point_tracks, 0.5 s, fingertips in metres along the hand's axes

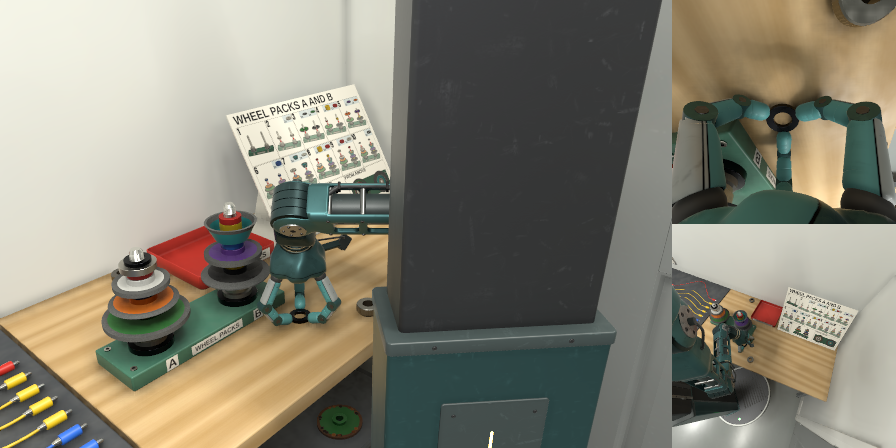R -60 160 962, 1 91 41, 7 41 -91, 33, tips 0 -27 137, 21 12 137, -21 12 137. Base. Camera 541, -1 -91 -41
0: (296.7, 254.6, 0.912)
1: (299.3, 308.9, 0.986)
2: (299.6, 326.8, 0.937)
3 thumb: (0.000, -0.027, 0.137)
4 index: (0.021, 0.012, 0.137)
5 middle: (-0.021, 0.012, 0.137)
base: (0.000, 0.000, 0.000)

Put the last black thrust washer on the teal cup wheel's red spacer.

0: (296.2, 243.9, 0.904)
1: (298.9, 302.0, 0.970)
2: (299.3, 314.1, 0.937)
3 thumb: (0.000, -0.019, 0.133)
4 index: (0.008, 0.005, 0.129)
5 middle: (-0.009, 0.005, 0.129)
